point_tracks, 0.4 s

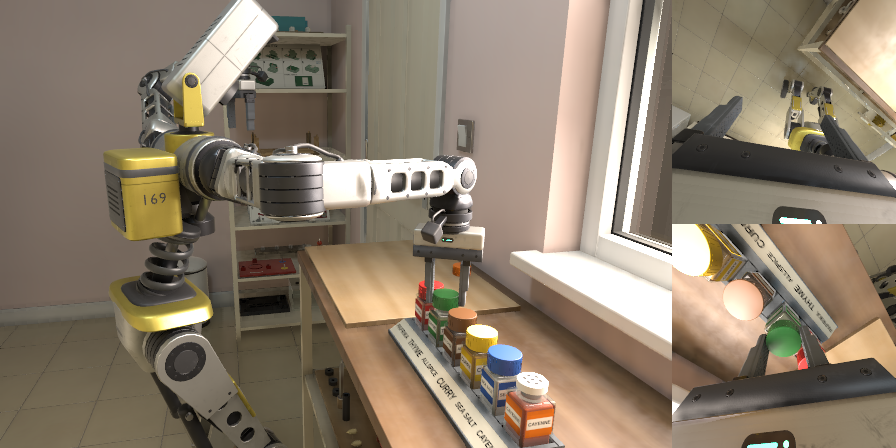R 187 123 871, 0 97 24, -95 -7 29, 42. L -266 -278 1431, 0 97 25, 58 20 -79, 110. Base. Camera 452, 0 -97 -25
0: (448.4, 227.3, 0.841)
1: (463.8, 297.5, 0.862)
2: (426.5, 293.4, 0.880)
10: (237.8, 79.4, 1.401)
11: (250.3, 125.1, 1.380)
12: (230.4, 122.8, 1.483)
base: (0.000, 0.000, 0.000)

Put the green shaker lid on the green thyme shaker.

0: (448.1, 233.2, 0.844)
1: (460.3, 302.7, 0.865)
2: (429.1, 299.2, 0.881)
